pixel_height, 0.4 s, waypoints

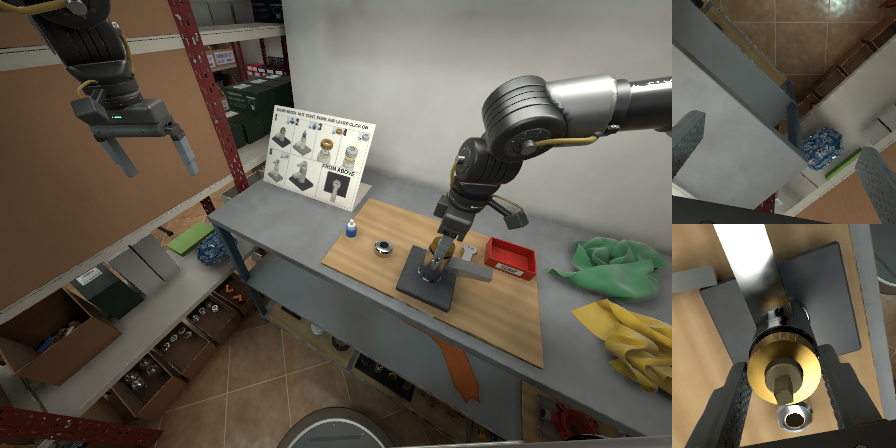R 247 391 338, 0 100 0, -56 0 -83, 48. L -346 232 397, 0 100 0, -100 0 -4, 110. Base. Camera 541, 0 70 72, 100 0 0

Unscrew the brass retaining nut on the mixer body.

R443243150500395500488 L159168310 B500500500
